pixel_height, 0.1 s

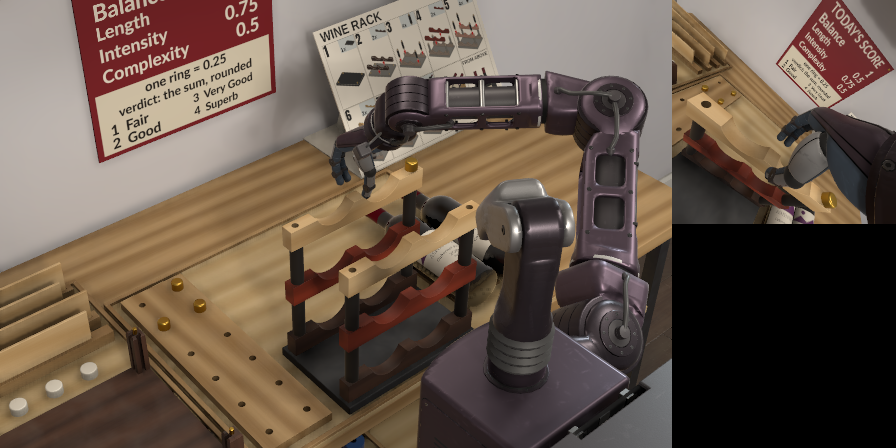R 23 912 1292, 0 100 0, -64 0 77, 38, tips 12 14 104, 20 64 105, 5 64 105, -8 34 55, -18 33 49. Base. Camera 1209, 0 61 79, 100 1 0

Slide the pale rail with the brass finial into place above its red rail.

R353178306500500500499t500500500i500500500m500500500r500500500l501499501 B500500500
